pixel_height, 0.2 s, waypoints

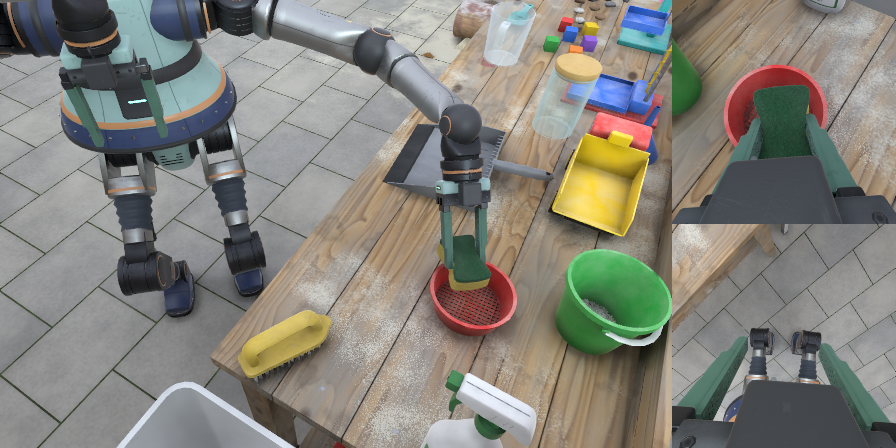R -302 432 558, 0 100 0, -97 0 -25, 80. L 227 640 483, 8 77 -63, -99 -1 -14, 45. Camera 731, 1 75 66, 100 -1 0

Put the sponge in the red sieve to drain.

R129132299500500500500 L474272091500499499498
